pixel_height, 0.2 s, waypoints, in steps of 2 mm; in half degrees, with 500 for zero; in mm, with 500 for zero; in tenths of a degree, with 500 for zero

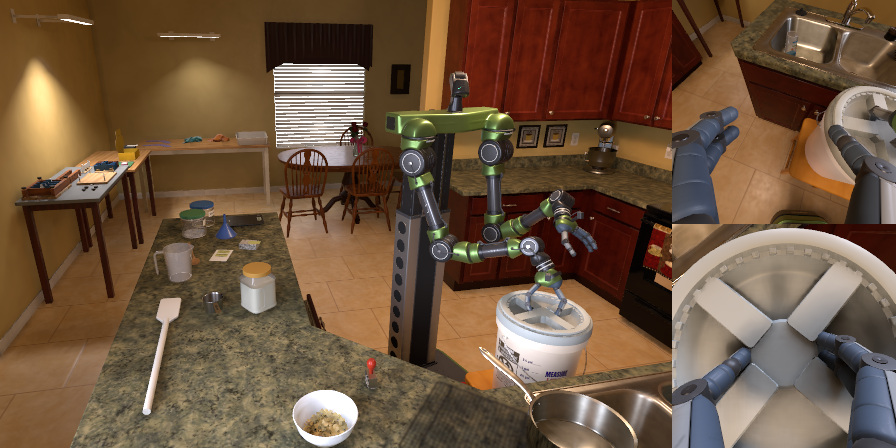R 749 847 1418, -21 86 -46, -91 0 41, 72, tips 0 -45 145, 12 43 146, -12 46 147. L 960 696 1619, 37 64 -67, -88 -1 -48, 99, tips 0 59 146, 12 -58 147, -12 -58 147. Base. Camera 1859, 0 35 94, 100 -1 0

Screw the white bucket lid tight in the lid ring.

R542310506500507499485t500532493i500472495m500472496 L581249582500500500501t500500500i500500500m500500499 B500500500
